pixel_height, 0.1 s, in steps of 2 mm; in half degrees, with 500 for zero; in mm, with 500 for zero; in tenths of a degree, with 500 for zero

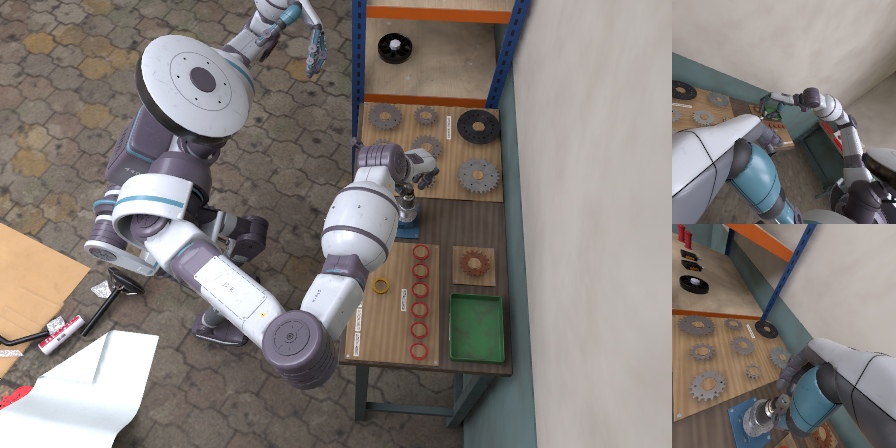R 158 1360 846, 0 100 0, 83 0 56, 29, tips 21 33 153, 34 83 155, 9 83 155. L -149 1190 1127, -52 32 -80, -86 -20 48, 119, tips 21 14 152, 30 -130 154, 6 -130 154. Base. Camera 2341, -2 88 48, 100 2 0

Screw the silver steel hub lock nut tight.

R410184491501499500501t500500500i500500500m500500500 L285053575t500500500i500500500m500500500 B500500500
